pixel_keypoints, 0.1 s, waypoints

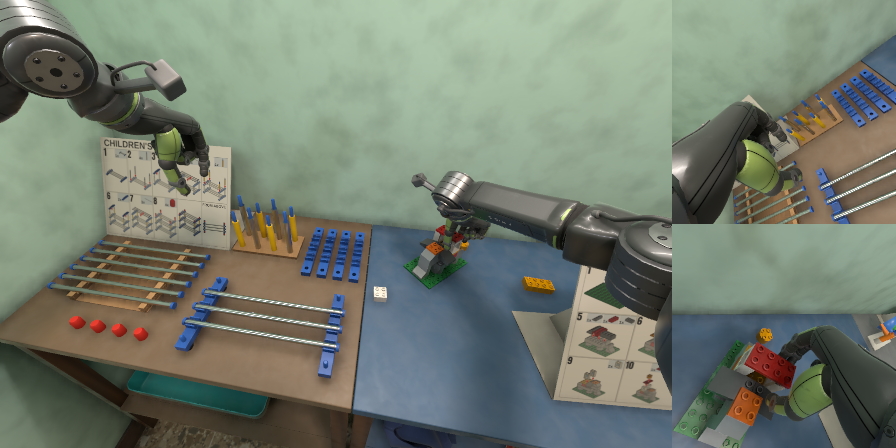R 309 44 705, 1 78 63, 83 -36 43, 43, tips 15 18 124, 23 76 125, 7 76 125, -10 40 66, -22 40 59. L -234 -76 449, 0 76 65, -17 64 -75, 25, tips 15 -19 125, 15 -75 125, 6 -44 74, -10 -40 67, -21 -39 59. Base. Camera 597, 0 -76 -65

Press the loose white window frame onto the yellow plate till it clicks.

R631468501611531503624518499t500503500i500496500m500496500r500500500l500500500 L330316500349442496366419504t500501499i501500500m500500500r500500500l500500500 B500500500
